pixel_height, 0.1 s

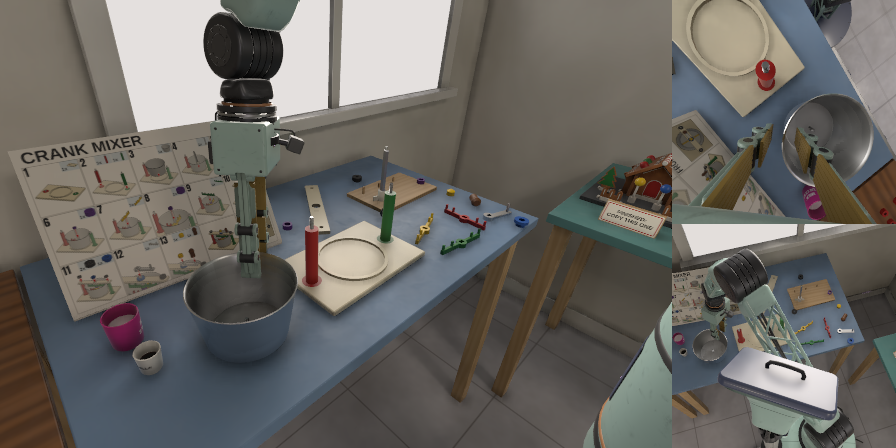R -134 392 541, -1 99 -15, -4 -15 -99, 45. Base. Camera 488, 2 51 86, 100 -3 0

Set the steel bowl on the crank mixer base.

R254257095500500500460
